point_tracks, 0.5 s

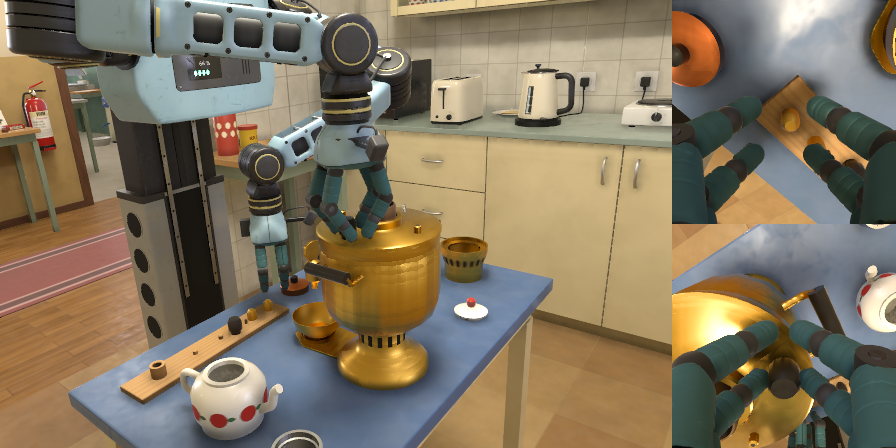R 22 1 664, 6 94 33, -92 18 -35, 6, tips 19 -11 131, 19 11 131, -19 17 130, -19 -18 130. L -118 103 968, 6 94 33, 18 31 -93, 28, tips 19 22 131, 19 -22 131, -19 -22 131, -19 22 131. Base. Camera 476, -6 -94 -33
0: (346.9, 131.2, 0.624)
1: (361.1, 222.2, 0.668)
2: (342.8, 225.9, 0.659)
3: (0.019, -0.011, 0.131)
4: (0.019, 0.011, 0.131)
5: (-0.019, 0.017, 0.130)
6: (-0.019, -0.018, 0.130)
10: (266.0, 217.2, 0.929)
11: (273.4, 282.6, 0.946)
12: (271.7, 272.3, 0.990)
13: (0.019, 0.022, 0.131)
14: (0.019, -0.022, 0.131)
15: (-0.019, -0.022, 0.131)
16: (-0.019, 0.022, 0.131)
base: (0.000, 0.000, 0.000)

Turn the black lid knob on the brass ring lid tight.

0: (329.8, 131.5, 0.629)
1: (342.6, 225.6, 0.660)
2: (328.3, 221.8, 0.677)
4: (0.019, 0.012, 0.131)
5: (-0.019, 0.000, 0.124)
6: (-0.019, -0.001, 0.124)
